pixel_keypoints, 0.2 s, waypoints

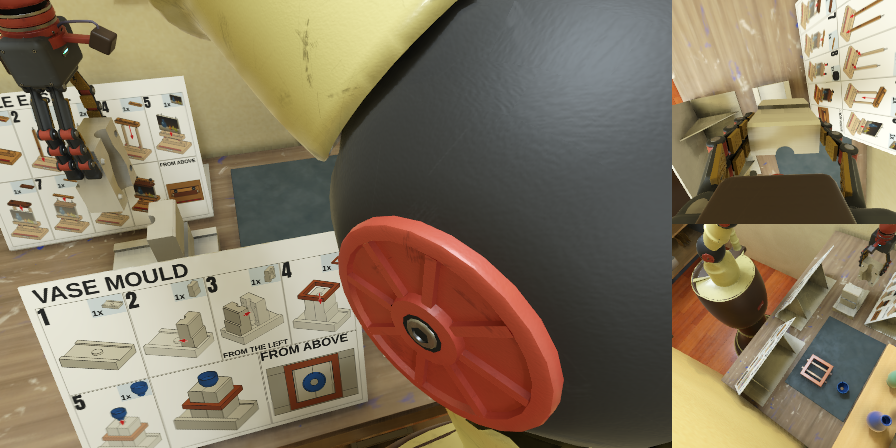R -375 -115 610, -3 68 73, -11 -73 68, 89. Base. Camera 674, 4 -66 -75

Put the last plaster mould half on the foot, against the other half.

R219332508248466513263408497 B500499500
